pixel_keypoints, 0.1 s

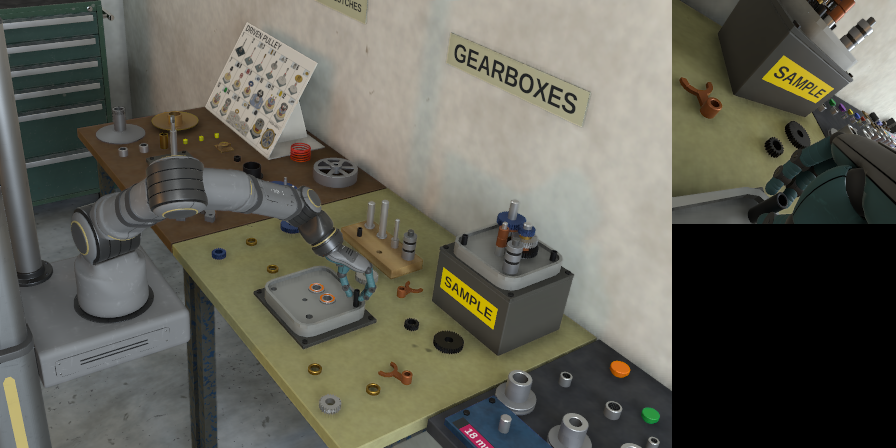R 40 139 1516, 1 87 49, 95 14 -28, 14, tips 12 26 104, 21 53 105, 5 52 105. Base. Camera 947, 6 -86 -51

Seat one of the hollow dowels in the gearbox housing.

R519525500506599502532605498t500489500i499511500m500511500 B500500500
